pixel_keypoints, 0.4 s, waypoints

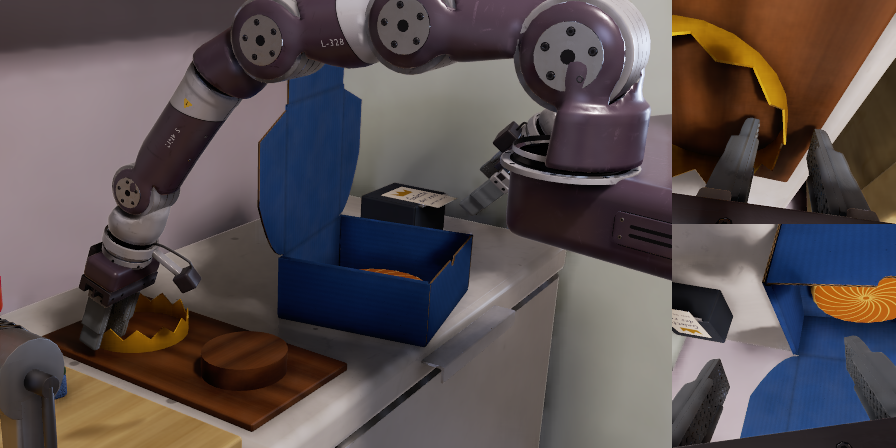R 224 -56 1408, -55 49 67, -41 54 -73, 94. L -307 141 1216, -34 84 43, -46 25 -85, 40. Base. Camera 555, 4 -95 -30

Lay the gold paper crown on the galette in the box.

R698380500 L290552502253674502283650502 B500500500
